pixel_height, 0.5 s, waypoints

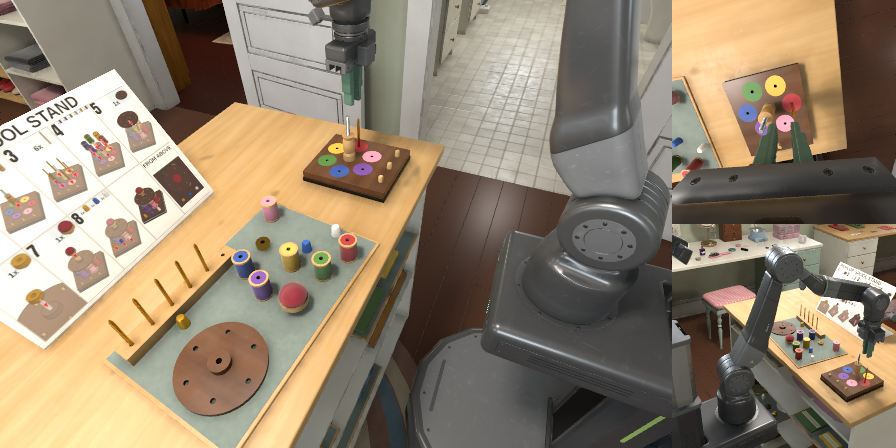R 11 377 751, -1 100 0, 58 0 81, 17. Base. Camera 541, -5 71 70, 100 6 0

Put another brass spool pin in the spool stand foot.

R291135169500500499505 B500500500
